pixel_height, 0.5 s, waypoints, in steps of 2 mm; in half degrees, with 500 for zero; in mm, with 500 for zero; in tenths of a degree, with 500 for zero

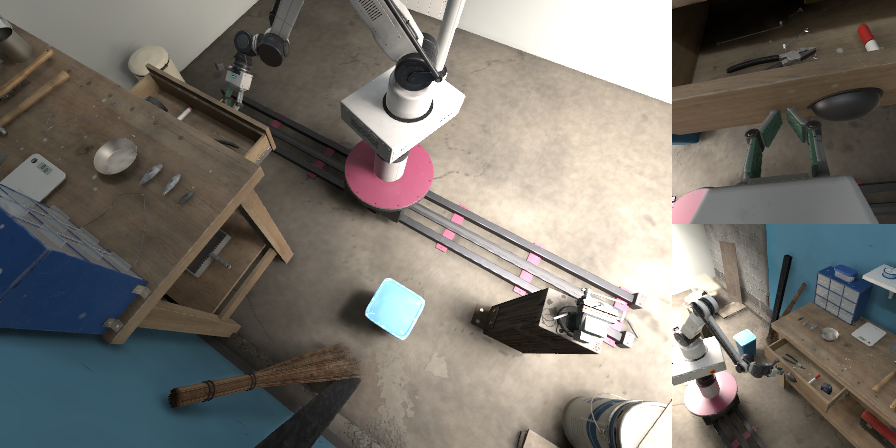R -463 927 869, -42 65 -64, -83 0 55, 10. Base. Camera 1689, -5 92 38, 100 5 0

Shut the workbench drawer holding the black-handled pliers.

R208133381499500501501 B499500500
